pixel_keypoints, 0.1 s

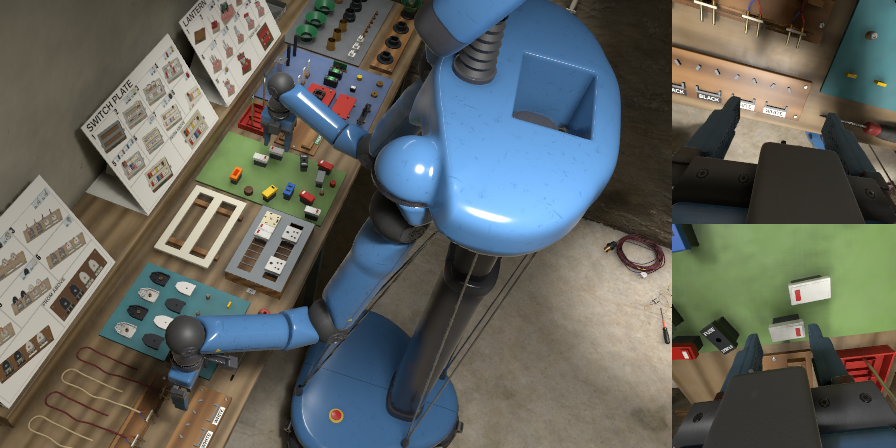R -176 -242 1977, -11 61 78, -95 -31 10, 53. L -316 349 1438, -12 60 79, 28 -74 61, 94. Base. Camera 1508, 11 -60 -79

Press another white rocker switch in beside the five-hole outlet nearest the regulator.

R443335507452383507430372507 L352700500 B500500500
